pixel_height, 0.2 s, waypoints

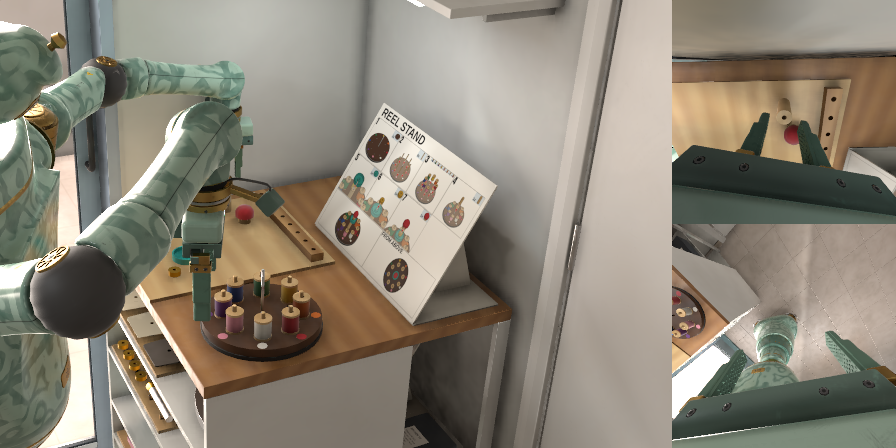R -131 720 1154, 0 100 0, 5 0 -100, 110. L -186 988 2043, 1 100 0, 98 -1 22, 40. Base. Camera 1086, 2 47 88, 100 -5 0

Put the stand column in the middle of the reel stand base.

R204285366500500500500 L225172099500500500500 B500500500
